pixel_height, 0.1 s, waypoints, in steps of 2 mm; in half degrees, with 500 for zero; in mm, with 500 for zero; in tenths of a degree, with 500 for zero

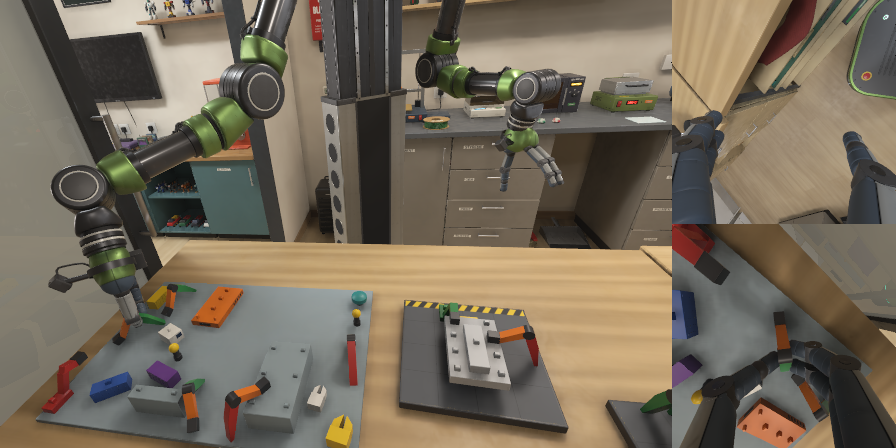R -401 412 446, -10 99 6, -57 -10 82, 5, tips 0 -11 144, 12 11 147, -12 11 146. L 472 364 803, 19 91 -37, -40 42 81, 126, tips 0 75 145, 12 -74 147, -12 -74 147. Base. Camera 1312, -4 48 87, 100 8 0

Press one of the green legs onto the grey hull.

R133313453500500500495t500530481i500472485m500474486 L527182474500500500500 B500501500
